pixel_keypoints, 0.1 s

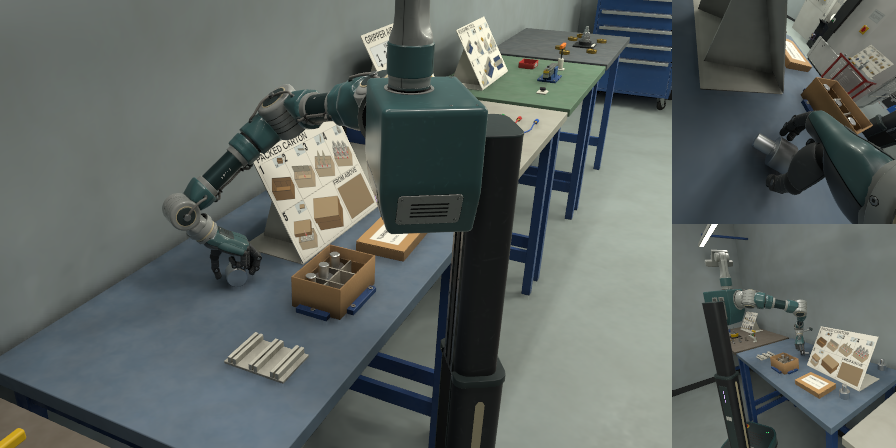R -243 113 1719, 2 85 53, 96 -17 24, 64, tips 15 7 125, 24 86 126, 7 86 125, -10 41 66, -22 39 60. Base. Camera 878, 0 -90 -43

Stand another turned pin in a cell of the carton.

R393500511381572500416564500t500500500i500500500m500500500r500500499l500500500 B500500500
